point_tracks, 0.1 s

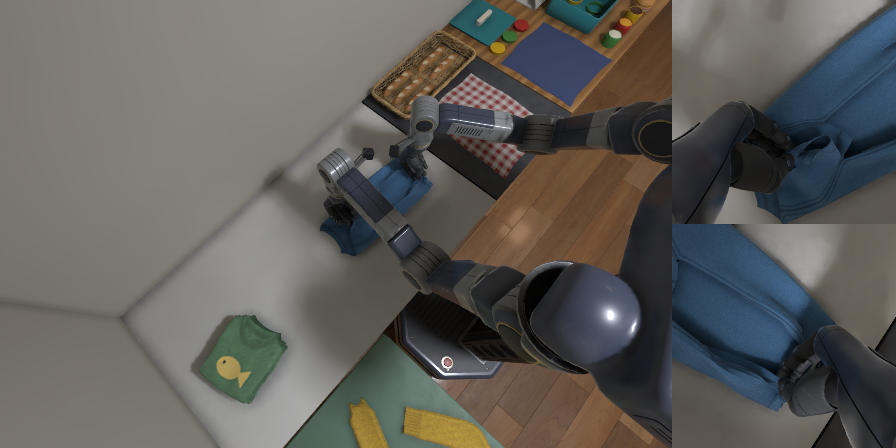R 248 -136 1006, 48 72 50, -47 -28 84, 0, tips 12 49 119, 17 58 125, 4 57 125, -12 51 122, -28 53 109. L 56 -22 965, 48 72 51, 47 28 -84, 0, tips 16 -47 120, 22 -59 126, 3 -54 124, -13 -50 122, -28 -51 109. Base. Camera 930, -4 -35 -94
0: (402.7, 144.0, 0.945)
1: (420.0, 178.1, 0.997)
2: (415.5, 177.0, 1.014)
3: (0.012, 0.049, 0.119)
4: (0.017, 0.058, 0.125)
5: (0.004, 0.057, 0.125)
6: (-0.012, 0.051, 0.122)
7: (-0.028, 0.053, 0.109)
10: (334.5, 182.8, 0.904)
11: (356.2, 216.2, 0.957)
12: (352.6, 214.4, 0.974)
13: (0.016, -0.047, 0.120)
14: (0.022, -0.059, 0.126)
15: (0.003, -0.054, 0.124)
16: (-0.013, -0.050, 0.122)
17: (-0.028, -0.051, 0.109)
base: (0.000, 0.000, 0.000)

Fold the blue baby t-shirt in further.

0: (401.3, 143.1, 0.948)
1: (418.6, 177.1, 1.000)
2: (414.1, 176.1, 1.017)
3: (0.019, 0.072, 0.106)
4: (0.020, 0.037, 0.116)
5: (0.005, 0.047, 0.120)
10: (333.1, 181.3, 0.908)
11: (354.7, 214.7, 0.961)
12: (351.1, 212.9, 0.977)
13: (0.020, -0.073, 0.105)
14: (0.019, -0.035, 0.116)
15: (0.004, -0.045, 0.120)
